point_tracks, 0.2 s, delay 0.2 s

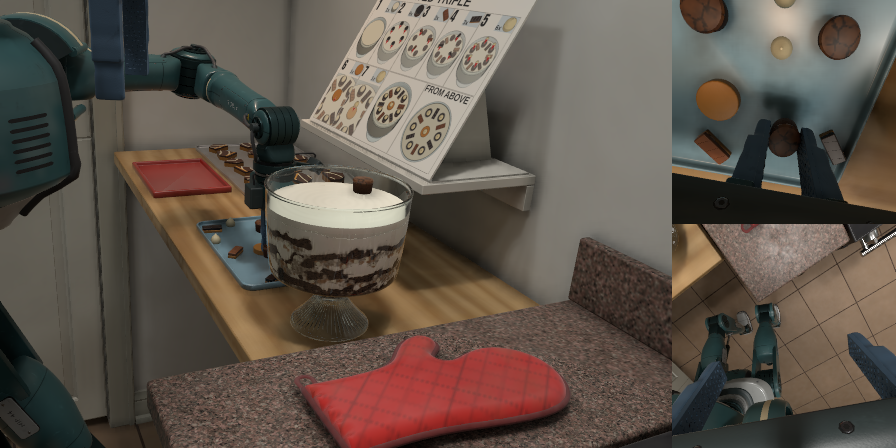R -177 -128 574, -7 93 35, 10 36 -93, 110. L -109 40 1159, -7 94 34, 43 34 -84, 25. Camera 487, 7 -94 -35
0: (117.5, -86.4, 0.531)
1: (136.6, 59.6, 0.634)
2: (107.7, 83.7, 0.514)
10: (272.9, 178.7, 1.118)
11: (275.2, 251.9, 1.140)
12: (265.6, 242.0, 1.178)

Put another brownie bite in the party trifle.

0: (117.5, -86.4, 0.531)
1: (136.6, 59.6, 0.634)
2: (107.7, 83.8, 0.513)
10: (283.1, 130.2, 1.084)
11: (285.0, 206.5, 1.107)
12: (275.1, 198.0, 1.143)
